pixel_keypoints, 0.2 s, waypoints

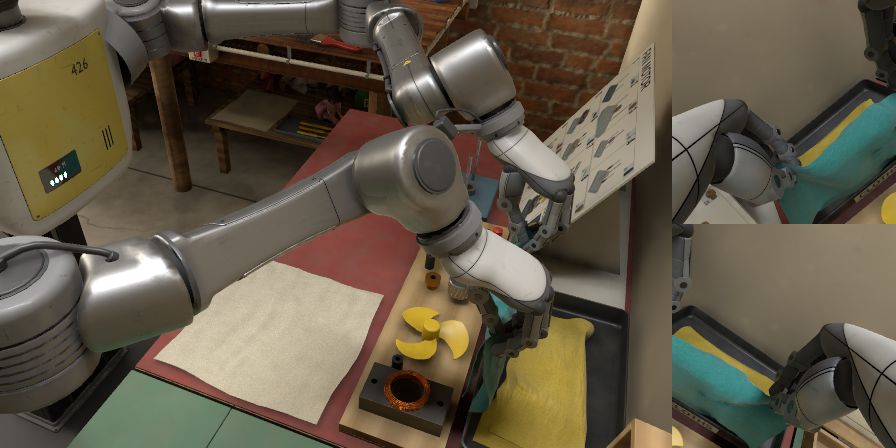R 182 117 666, 4 75 66, 93 20 -29, 0, tips 18 49 132, 25 60 135, 6 57 134, -11 54 131. L 248 18 790, 0 81 58, -86 -30 42, 0, tips 19 -51 132, 29 -61 135, 7 -61 135, -11 -55 132. Base. Camera 677, 1 -78 -63

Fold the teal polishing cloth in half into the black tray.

R674556515649666514667672514t503527485i496481492m500492496r500500500 L701417513t503474486i493519492m499510495r500500500 B500500500
